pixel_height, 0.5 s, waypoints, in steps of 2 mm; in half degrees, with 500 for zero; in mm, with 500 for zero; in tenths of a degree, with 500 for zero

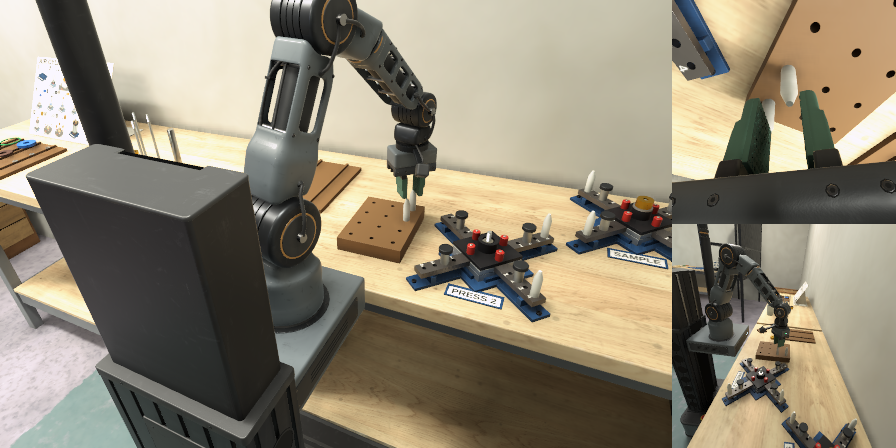R 145 489 893, 0 100 -1, -97 0 -25, 27. Base. Camera 1465, -3 54 84, 100 5 0

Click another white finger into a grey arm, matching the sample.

R406208462500500501500 B500500500
